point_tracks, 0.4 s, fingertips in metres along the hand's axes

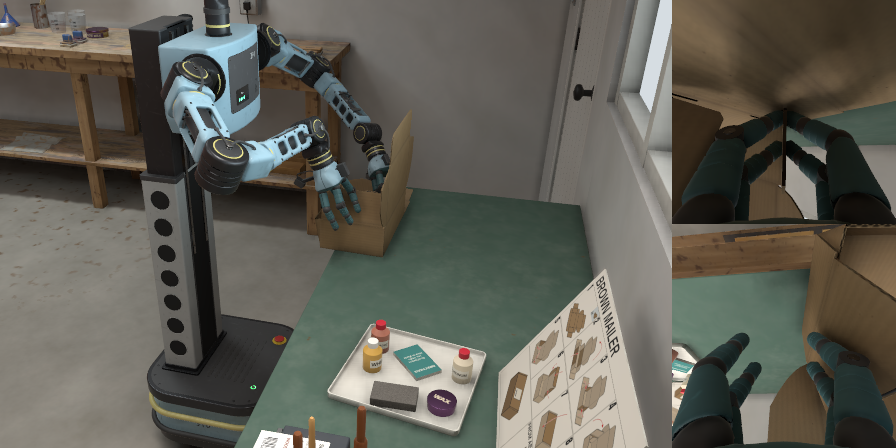R 24 -26 1638, 41 87 29, 30 -43 85, 60, tips 19 -44 136, 19 32 136, -19 34 137, -19 -34 136. L 171 -77 1965, 34 90 -27, 87 -19 45, 0, tips 18 6 129, 19 -6 130, -19 -6 130, -19 6 131. Base. Camera 1619, 1 -89 -46
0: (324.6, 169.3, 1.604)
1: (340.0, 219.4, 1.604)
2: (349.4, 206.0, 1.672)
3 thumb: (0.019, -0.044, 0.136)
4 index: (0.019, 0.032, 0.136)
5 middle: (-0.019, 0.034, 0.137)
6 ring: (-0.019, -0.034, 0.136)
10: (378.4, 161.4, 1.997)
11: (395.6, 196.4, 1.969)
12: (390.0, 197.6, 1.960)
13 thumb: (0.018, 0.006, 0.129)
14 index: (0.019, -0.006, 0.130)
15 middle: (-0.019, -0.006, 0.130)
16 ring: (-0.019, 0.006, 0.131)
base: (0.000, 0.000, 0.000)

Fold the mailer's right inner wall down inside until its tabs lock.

0: (342.8, 166.4, 1.612)
1: (342.5, 221.6, 1.611)
2: (355.7, 201.9, 1.712)
3 thumb: (0.019, -0.054, 0.130)
4 index: (0.019, 0.063, 0.127)
5 middle: (-0.019, 0.054, 0.131)
6 ring: (-0.019, -0.053, 0.131)
10: (378.2, 163.3, 2.002)
11: (395.5, 198.3, 1.974)
12: (389.7, 199.6, 1.965)
13 thumb: (0.018, -0.019, 0.112)
14 index: (0.019, 0.034, 0.097)
15 middle: (-0.019, 0.031, 0.098)
16 ring: (-0.019, -0.034, 0.097)
